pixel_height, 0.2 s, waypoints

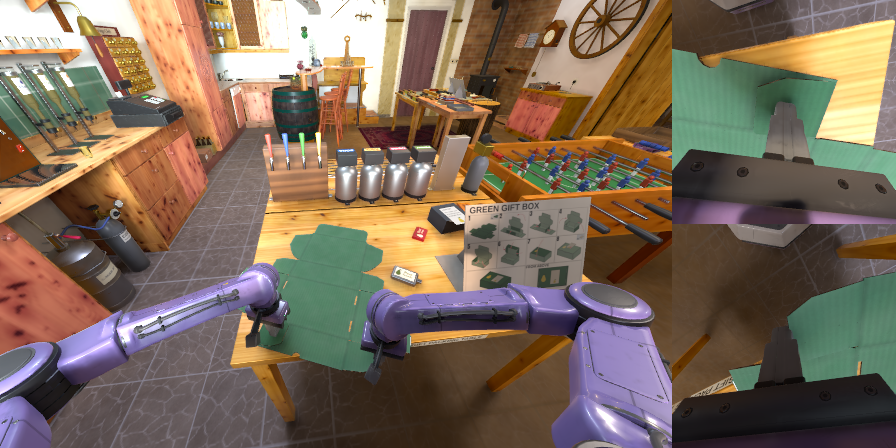R 107 618 232, 0 100 0, -97 0 25, 0. L -171 617 303, -1 100 0, -97 -1 25, 0. Base. Camera 639, 0 62 78, 100 0 0

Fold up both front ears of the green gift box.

R366344070500500501500 L274329016500500499500 B500500500
